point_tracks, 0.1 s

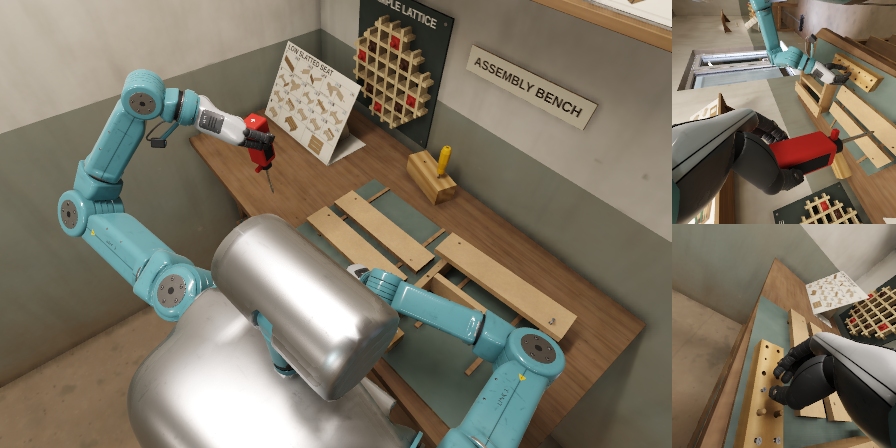R 50 180 980, 0 64 76, -26 -74 62, 14, tips 15 33 124, 24 62 126, 6 63 125. L -166 -186 819, 45 -10 89, -82 -43 37, 36, tips 16 -21 124, 23 -72 126, 7 -71 125. Base. Camera 959, 0 -64 -77
0: (357.0, 268.0, 0.888)
1: (357.1, 300.5, 0.969)
2: (353.1, 288.9, 0.990)
3: (0.015, 0.033, 0.124)
4: (0.024, 0.062, 0.126)
5: (0.006, 0.063, 0.125)
10: (214.4, 127.8, 0.713)
11: (246.2, 129.9, 0.830)
12: (265.9, 139.2, 0.809)
13: (0.016, -0.021, 0.124)
14: (0.023, -0.072, 0.126)
15: (0.007, -0.071, 0.125)
base: (0.000, 0.000, 0.000)

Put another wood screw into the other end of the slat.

0: (357.2, 268.0, 0.888)
1: (357.5, 300.9, 0.968)
2: (353.2, 288.5, 0.991)
3: (0.015, 0.031, 0.125)
4: (0.023, 0.063, 0.126)
5: (0.006, 0.063, 0.126)
10: (214.2, 127.6, 0.712)
11: (248.6, 131.0, 0.826)
12: (263.0, 137.8, 0.811)
13: (0.020, -0.057, 0.111)
14: (0.021, -0.052, 0.120)
15: (0.006, -0.053, 0.118)
